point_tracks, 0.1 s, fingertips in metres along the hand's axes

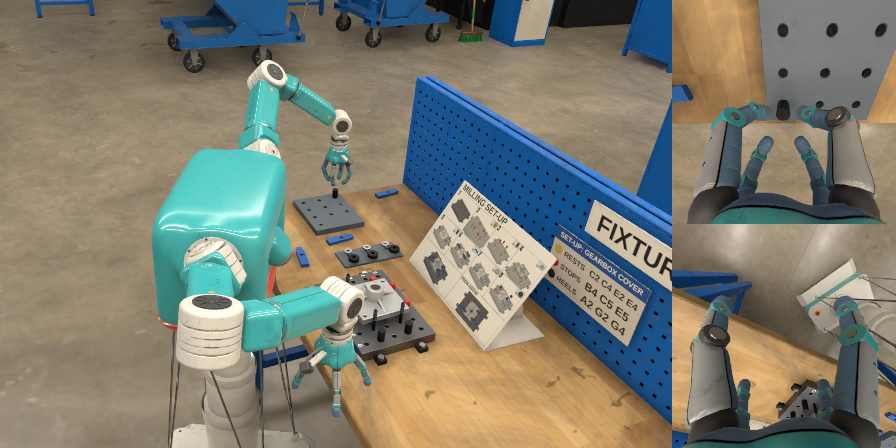R -8 319 1218, -7 85 53, -12 -53 84, 126, tips 0 -73 123, 72 0 123, 0 72 123, -72 0 123. L 1 -155 2113, -6 85 53, -35 48 -81, 40, tips 0 27 123, 27 0 123, 0 -27 123, -27 0 123. Base. Camera 1079, 6 -85 -53
0: (335.1, 336.9, 1.155)
1: (335.2, 410.2, 1.157)
2: (326.9, 355.5, 1.279)
3 thumb: (0.000, -0.073, 0.123)
4 index: (0.072, 0.000, 0.123)
5 middle: (0.000, 0.072, 0.123)
6 ring: (-0.072, 0.000, 0.123)
10: (337.4, 147.2, 2.050)
11: (332.2, 182.2, 2.089)
12: (338.2, 175.0, 2.138)
13 thumb: (0.000, 0.027, 0.123)
14 index: (0.027, 0.000, 0.123)
15 middle: (0.000, -0.027, 0.123)
16 ring: (-0.027, 0.000, 0.123)
base: (0.000, 0.000, 0.000)

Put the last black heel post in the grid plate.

0: (335.2, 336.9, 1.155)
1: (335.3, 410.3, 1.157)
2: (327.0, 355.5, 1.279)
10: (336.8, 150.9, 2.064)
11: (331.6, 185.7, 2.103)
12: (337.6, 178.4, 2.152)
14 index: (0.026, 0.000, 0.123)
16 ring: (-0.026, 0.000, 0.122)
